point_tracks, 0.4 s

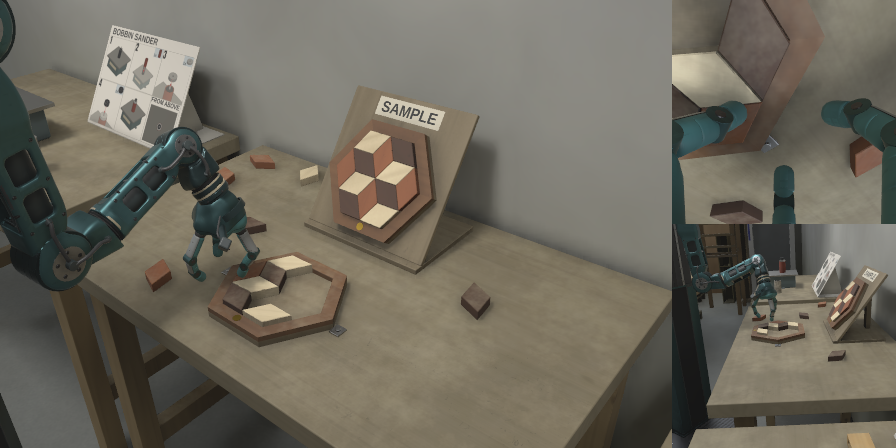R -214 75 1229, -8 80 60, -96 -23 17, 66, tips 0 -41 152, 36 21 152, -36 21 152. Base. Camera 747, -4 -86 -51
0: (218.0, 211.3, 1.157)
1: (241.2, 269.2, 1.222)
2: (197.9, 258.1, 1.236)
3: (0.000, -0.041, 0.152)
4: (0.036, 0.021, 0.152)
5: (-0.036, 0.021, 0.152)
base: (0.000, 0.000, 0.000)

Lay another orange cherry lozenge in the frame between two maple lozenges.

0: (198.4, 207.0, 1.171)
1: (225.8, 260.8, 1.243)
2: (179.3, 259.7, 1.238)
3: (0.000, -0.042, 0.152)
